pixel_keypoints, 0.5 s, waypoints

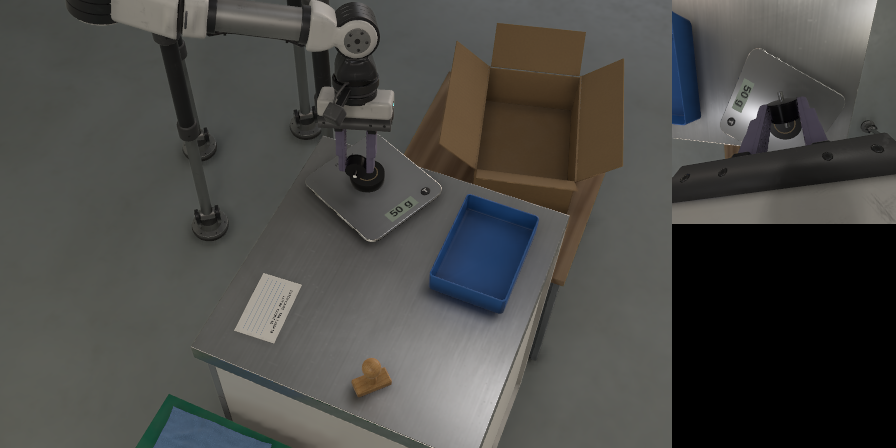R 32 -96 1392, 2 80 60, -99 -8 14, 33. Camera 1885, -4 -59 -80

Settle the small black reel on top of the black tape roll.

R529298523544395525515396520
